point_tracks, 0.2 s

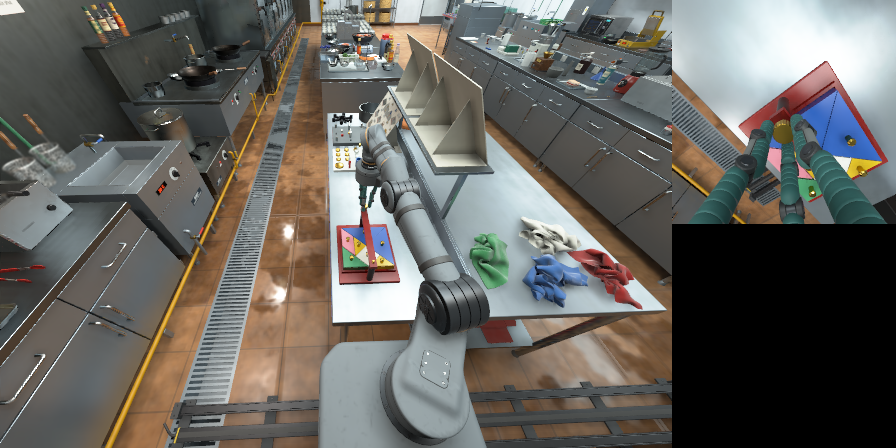R 122 -80 949, 0 66 75, 99 -10 9, 26. Base. Camera 1637, 0 -66 -75
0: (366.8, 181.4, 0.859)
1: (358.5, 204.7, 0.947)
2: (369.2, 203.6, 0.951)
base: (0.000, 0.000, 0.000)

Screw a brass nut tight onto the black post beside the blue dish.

0: (366.6, 181.1, 0.858)
1: (358.8, 204.5, 0.945)
2: (368.4, 203.3, 0.950)
